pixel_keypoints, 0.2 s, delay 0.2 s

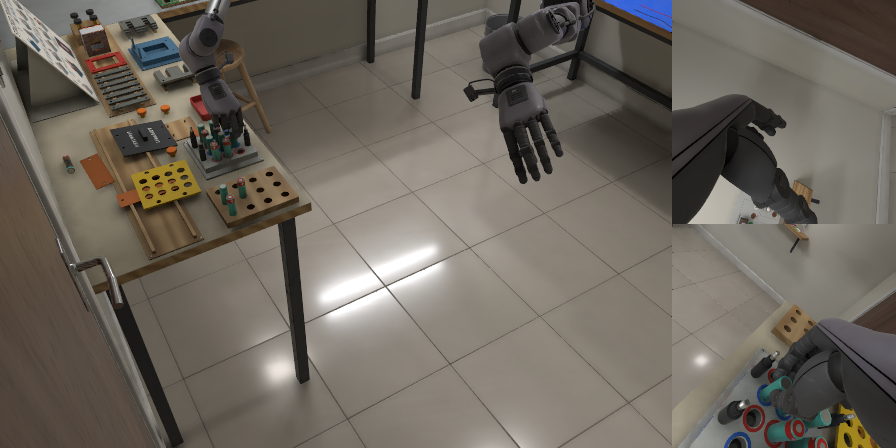R -267 -242 1594, 4 73 68, 58 54 -61, 11, tips 15 33 124, 21 59 125, 5 60 125, -12 43 56, -28 40 51. L 332 -99 1044, 40 90 17, 33 -32 89, 96, tips 15 12 123, 26 -105 124, 5 -106 125, -16 -106 122, -40 -102 103. Base. Camera 1778, -2 -73 -69

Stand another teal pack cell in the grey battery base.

R390300500393356502401365499t500499500i500502500m500502500r500500500l500500500 L667315500 B500500500
